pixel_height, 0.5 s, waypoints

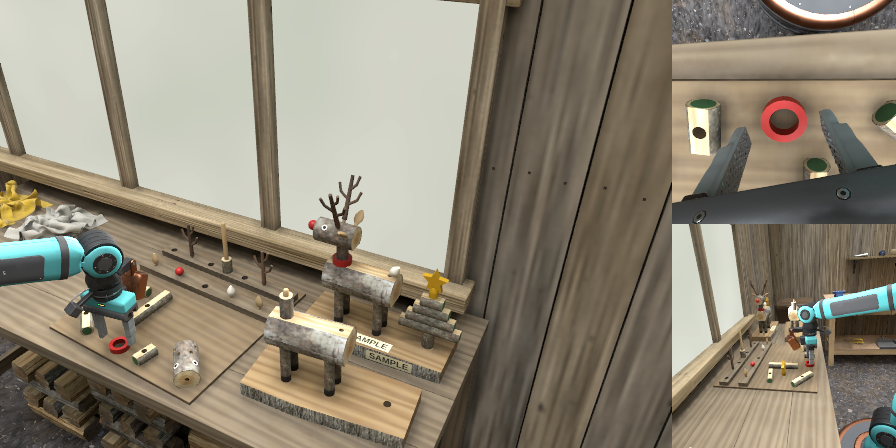R -491 884 994, -1 100 0, -95 -1 31, 66. Base. Camera 930, 1 50 86, 100 -1 0

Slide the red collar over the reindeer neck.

R118342024500500499500
